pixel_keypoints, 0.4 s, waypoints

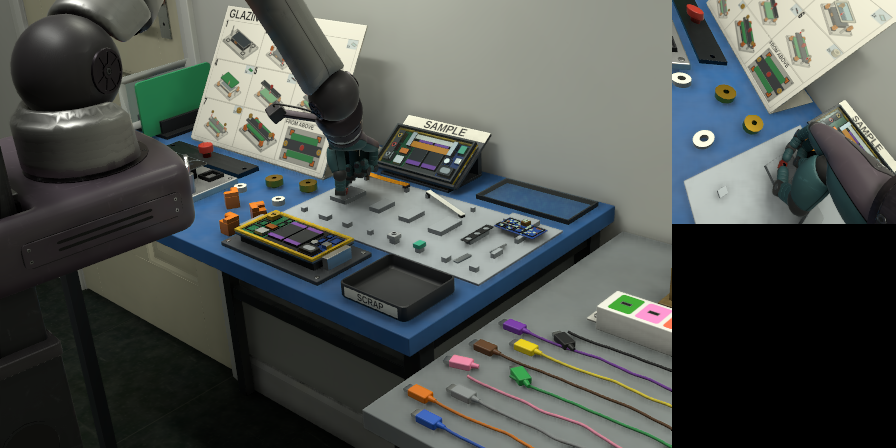R 16 -52 1559, 4 91 42, 22 -41 88, 1, tips 18 34 106, 19 57 107, 7 44 72, -10 40 64, -21 39 58. Base. Camera 617, -8 -90 -42

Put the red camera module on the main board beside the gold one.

R502341493504446494506440491t500506498i501494498m500500495r500500495l501501497
